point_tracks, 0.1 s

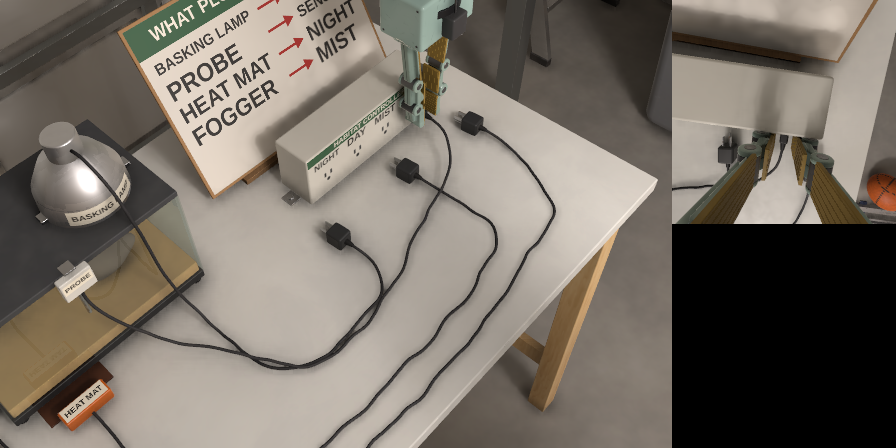R 141 -193 1258, 6 62 78, 69 -59 41, 26. Camera 943, -6 -61 -79
0: (424.3, 45.6, 1.164)
1: (412.7, 112.1, 1.249)
2: (431.1, 97.1, 1.268)

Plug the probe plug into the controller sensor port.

0: (424.3, 45.8, 1.164)
1: (412.1, 112.6, 1.248)
2: (431.6, 96.7, 1.269)
